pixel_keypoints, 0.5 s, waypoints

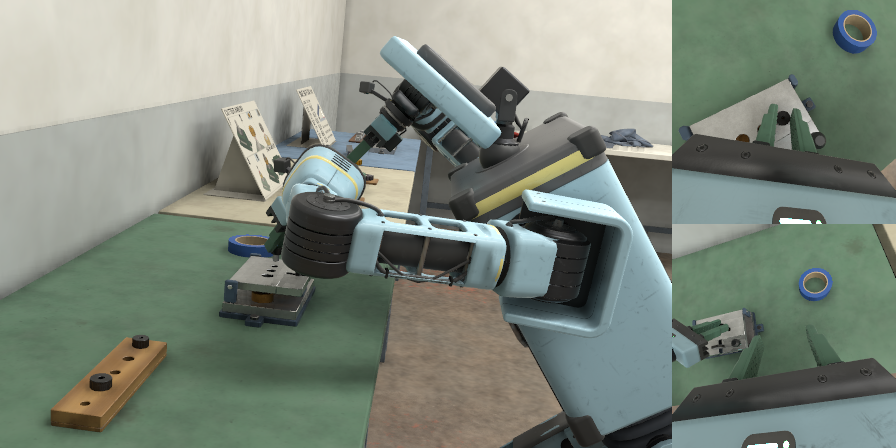R 25 -126 1593, -70 68 23, 13 -20 97, 60. L -110 37 1450, -49 61 62, 74 -9 67, 19. Base. Camera 473, 9 -97 -22

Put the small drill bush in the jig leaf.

R553346500 L470472500444531496435532504 B500500500
